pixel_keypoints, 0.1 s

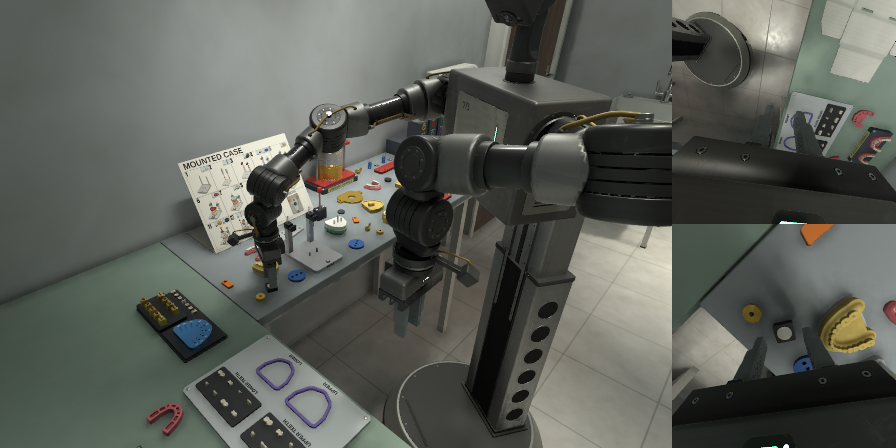R -181 149 1181, 0 87 50, -38 -46 80, 51. L 121 168 720, 0 87 50, -70 36 -62, 28. Base. Camera 755, 0 -87 -50

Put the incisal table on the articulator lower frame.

R431526504438593501431568506 L576560500
